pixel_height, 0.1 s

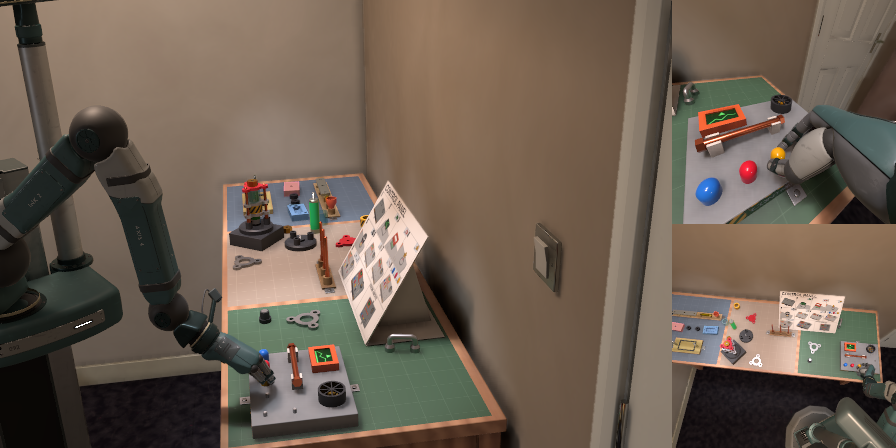R -177 819 1267, 38 83 41, 73 0 -69, 7, tips 17 31 124, 15 61 125, 7 45 62. Base. Camera 867, -1 36 93, 100 4 0

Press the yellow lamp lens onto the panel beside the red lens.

R264375049500500499501t500498500i500502500m500500500 B500500500
